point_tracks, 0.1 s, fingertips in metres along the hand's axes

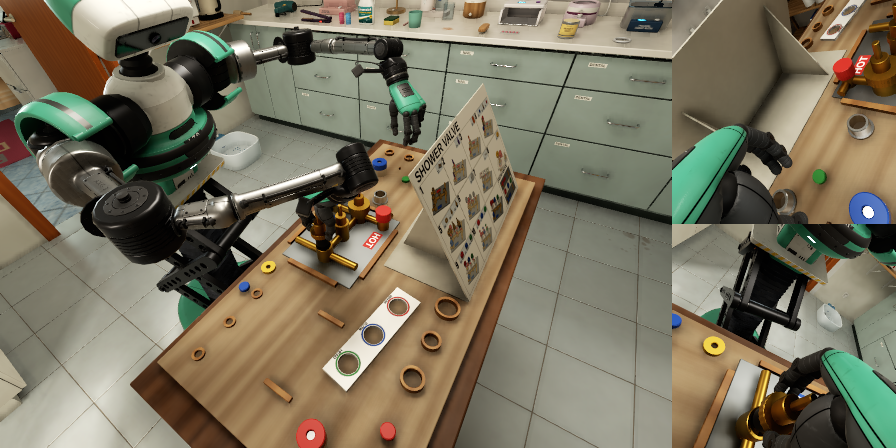R -35 12 703, 8 72 69, -70 -45 55, 36, tips 15 21 124, 24 72 125, 6 72 125, -10 42 56, -22 42 51. L 183 -244 898, 9 72 69, -42 -60 68, 47, tips 15 -15 124, 23 -77 125, 6 -78 125, -10 -40 66, -21 -39 59. Base. Camera 604, -8 -72 -69
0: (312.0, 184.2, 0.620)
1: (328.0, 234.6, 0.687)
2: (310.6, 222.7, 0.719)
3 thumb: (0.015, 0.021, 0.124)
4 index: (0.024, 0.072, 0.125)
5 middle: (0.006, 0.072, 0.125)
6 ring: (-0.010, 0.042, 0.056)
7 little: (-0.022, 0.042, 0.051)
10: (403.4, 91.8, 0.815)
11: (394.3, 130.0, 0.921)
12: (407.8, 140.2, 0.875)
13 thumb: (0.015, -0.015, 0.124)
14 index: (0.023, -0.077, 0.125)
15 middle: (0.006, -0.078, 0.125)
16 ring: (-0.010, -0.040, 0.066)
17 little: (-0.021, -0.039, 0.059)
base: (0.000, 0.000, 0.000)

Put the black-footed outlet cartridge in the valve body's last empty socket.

0: (313.3, 184.7, 0.623)
1: (327.0, 233.0, 0.695)
2: (314.2, 224.2, 0.718)
3 thumb: (0.016, 0.046, 0.117)
4 index: (0.022, 0.058, 0.122)
5 middle: (0.006, 0.059, 0.121)
6 ring: (-0.011, 0.042, 0.056)
7 little: (-0.021, 0.041, 0.052)
10: (403.3, 91.7, 0.815)
11: (394.3, 129.9, 0.921)
12: (407.7, 140.1, 0.875)
13 thumb: (0.016, -0.015, 0.124)
